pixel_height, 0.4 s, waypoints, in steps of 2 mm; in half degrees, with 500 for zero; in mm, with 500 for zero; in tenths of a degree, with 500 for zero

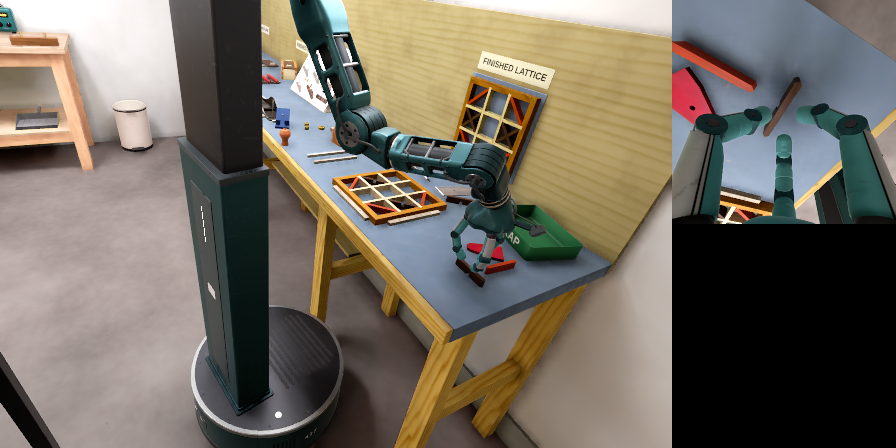R 352 484 641, 0 100 1, -91 0 -41, 31, tips 0 -24 152, 21 12 153, -20 12 153. Base. Camera 1393, 5 55 83, 100 -10 0

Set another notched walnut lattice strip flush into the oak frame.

R469267441500500500501t500500500i500500500m500501500 B500500500
